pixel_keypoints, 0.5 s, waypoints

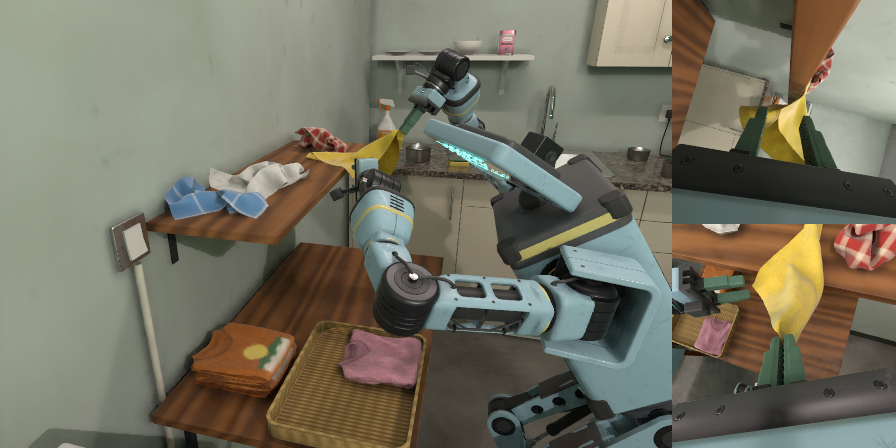R 188 -260 1275, -59 79 16, -23 -36 91, 4. L 54 -123 1208, -20 -22 95, -4 -97 -23, 40. Base. Camera 1491, -1 -93 -37

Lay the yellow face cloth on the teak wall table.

R594303500568359503566356497 L528434529516408526517442526
